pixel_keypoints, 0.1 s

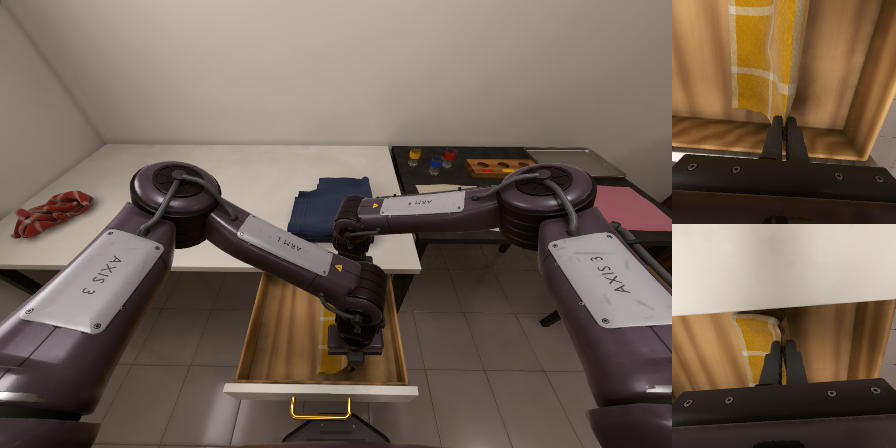R 38 181 691, 0 69 72, 100 0 0, 5. L 39 308 570, 0 70 72, 100 0 0, 4. Base. Head 0 46. Camera 1406, 0 -69 -72

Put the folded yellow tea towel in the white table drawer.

R515558506508593505519593505 L520666505523693504510693504 B500500500 E500501
